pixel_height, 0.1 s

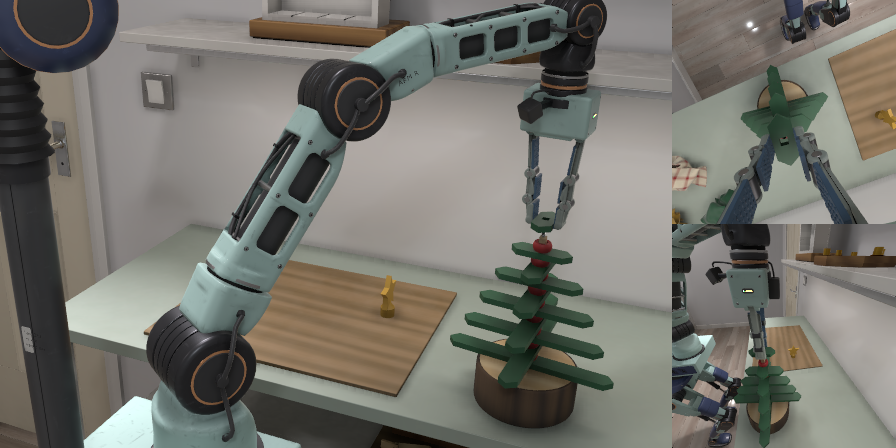R 320 412 1071, 0 100 0, -86 -1 51, 29. Base. Camera 746, 1 38 93, 100 -2 0

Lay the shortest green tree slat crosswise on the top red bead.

R545217322500500500491
